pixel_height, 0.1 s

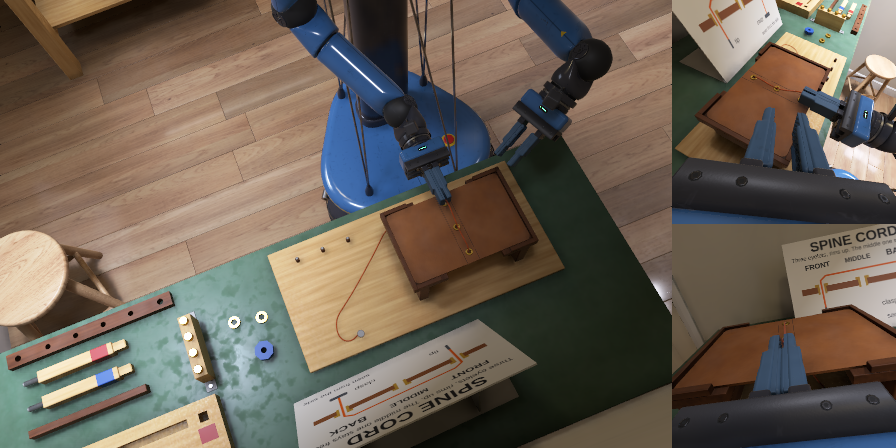R 92 1242 554, 36 0 -93, -93 0 -36, 3. L 213 1154 595, -64 53 -56, -66 0 75, 22. Base. Camera 1375, -10 92 37, 99 10 0

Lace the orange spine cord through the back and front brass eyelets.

R443195132500500500523 L507154221 B500500500
